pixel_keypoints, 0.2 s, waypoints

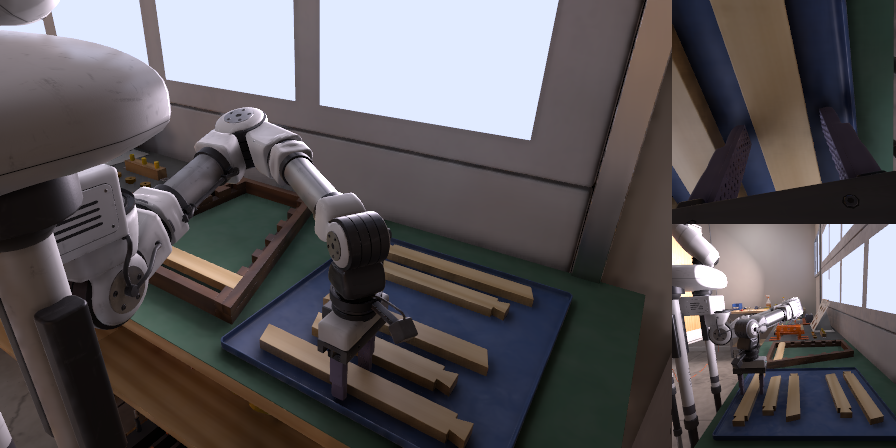R 24 221 695, -2 90 44, -56 36 -75, 58. Base. Camera 525, 2 -90 -44

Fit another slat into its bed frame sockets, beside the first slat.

R518624501524710486506739517
